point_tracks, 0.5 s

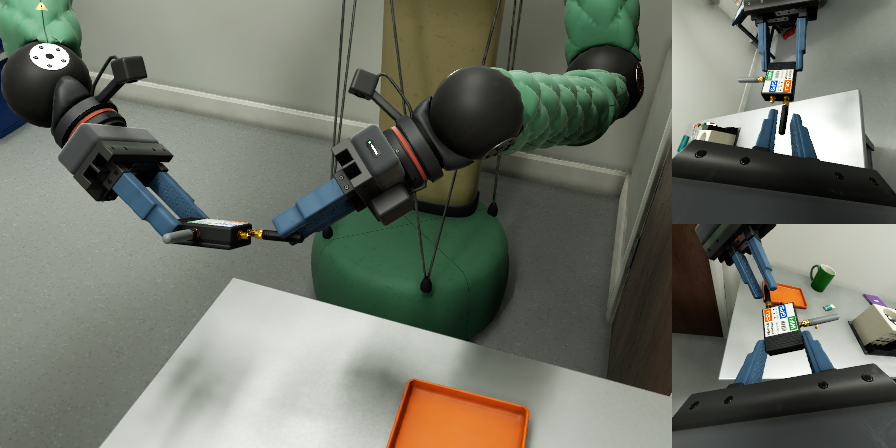R -154 -2 690, 71 69 -16, -29 8 -95, 49. L -43 3 677, -85 52 8, 25 27 93, 19. Camera 552, 0 -81 -59
0: (101.8, 140.5, 0.709)
1: (197.4, 218.4, 0.723)
2: (162.5, 223.9, 0.657)
10: (396.2, 161.2, 0.667)
11: (297.1, 231.3, 0.695)
12: (284.7, 220.8, 0.659)

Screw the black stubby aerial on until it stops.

0: (101.6, 140.5, 0.709)
1: (195.0, 218.7, 0.718)
2: (165.0, 223.3, 0.662)
10: (406.4, 208.0, 0.651)
11: (292.5, 237.0, 0.695)
12: (279.4, 226.8, 0.659)
